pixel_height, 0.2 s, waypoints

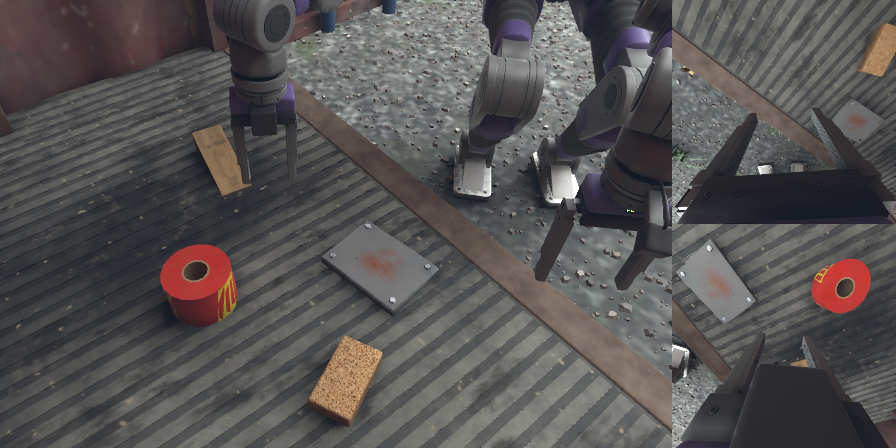R -99 506 559, -3 100 -1, -99 -3 -13, 55. L 285 479 355, 0 100 0, -99 0 14, 80. Camera 691, 0 74 67, 100 0 0

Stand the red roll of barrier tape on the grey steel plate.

R226224135500474503500 L587275211500500500500
